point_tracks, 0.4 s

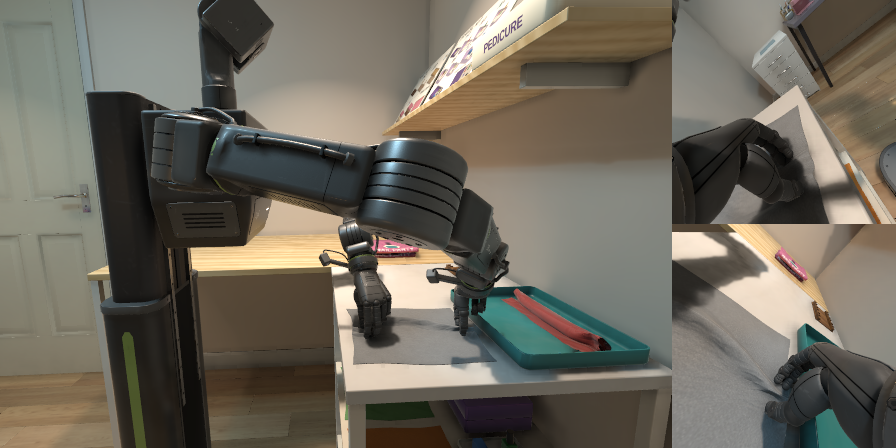R 263 210 670, 2 99 15, 27 -15 95, 22, tips 14 19 105, 20 53 105, 5 53 105, -8 34 55, -18 33 50. L 63 215 663, 2 99 16, -28 -15 95, 27, tips 12 -16 105, 20 -56 105, 5 -55 105, -8 -34 56, -18 -33 50. Base. Camera 328, -2 -99 -15
0: (463.9, 268.4, 0.652)
1: (462.5, 328.9, 0.651)
2: (460.4, 319.8, 0.690)
3: (0.014, 0.019, 0.105)
4: (0.020, 0.053, 0.105)
5: (0.005, 0.053, 0.105)
6: (-0.008, 0.034, 0.055)
7: (-0.018, 0.033, 0.050)
10: (365.7, 271.5, 0.644)
11: (361.8, 322.8, 0.685)
12: (370.2, 333.2, 0.640)
13: (0.012, -0.016, 0.105)
14: (0.020, -0.056, 0.105)
15: (0.005, -0.055, 0.105)
16: (-0.008, -0.034, 0.056)
17: (-0.018, -0.033, 0.050)
base: (0.000, 0.000, 0.000)

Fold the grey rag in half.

0: (464.1, 270.7, 0.652)
1: (462.1, 328.7, 0.661)
2: (461.1, 324.3, 0.680)
3: (0.013, 0.027, 0.105)
4: (0.020, 0.044, 0.105)
5: (0.005, 0.046, 0.105)
10: (365.9, 273.3, 0.645)
11: (363.3, 326.2, 0.678)
12: (368.8, 333.1, 0.649)
13: (0.013, -0.026, 0.104)
14: (0.020, -0.048, 0.105)
15: (0.005, -0.048, 0.105)
16: (-0.008, -0.033, 0.056)
17: (-0.017, -0.033, 0.050)
